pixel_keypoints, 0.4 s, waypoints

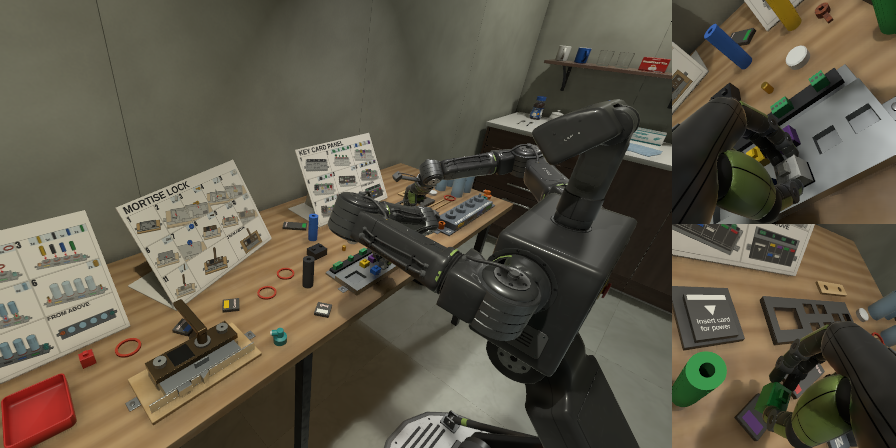R 267 -45 1320, -6 87 49, -4 -50 87, 21, tips 15 28 124, 24 64 125, 6 64 125, -10 43 56, -22 41 51. L 155 111 1141, -8 85 52, 72 41 -56, 17, tips 14 -32 124, 23 -63 125, 6 -64 125, -10 -43 56, -22 -42 51. Base. Camera 703, 7 -86 -50

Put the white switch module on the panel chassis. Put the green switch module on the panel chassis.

R577435500573483505570477495t502521493i498489496m500490496r500500500l500500500 L553507504550557507544552500t502482494i498511496m500509496r500500500l500500500 B500500500
